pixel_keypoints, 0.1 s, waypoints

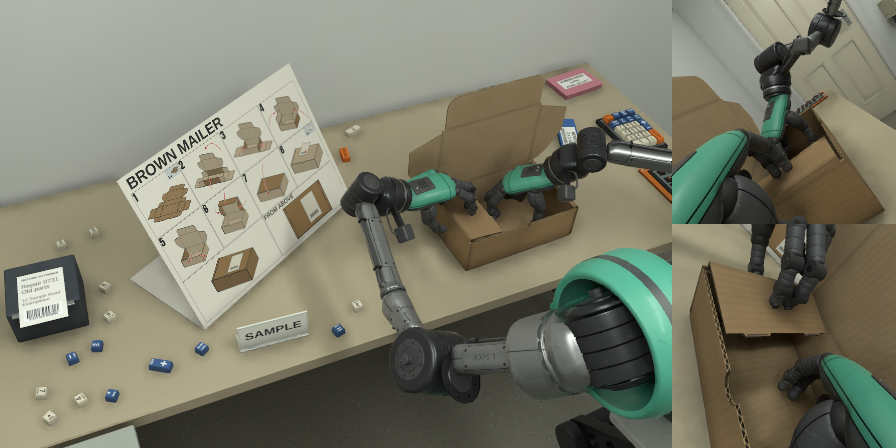R 345 -9 1532, 0 71 70, -92 -27 28, 59, tips 14 10 124, 24 85 125, 6 82 125, -10 41 64, -21 39 58. L 220 -12 1455, 45 47 76, -79 61 9, 47, tips 15 -17 124, 24 -77 125, 6 -79 125, -10 -40 66, -21 -39 60. Base. Camera 1089, 0 -71 -70

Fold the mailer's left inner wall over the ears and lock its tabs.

R685430506694506506657492505t501501500i500498500m500502500r500500500l501500499 L601437505604505503628481507t500493500i500502500m500506500r500500499l500499499 B500500500
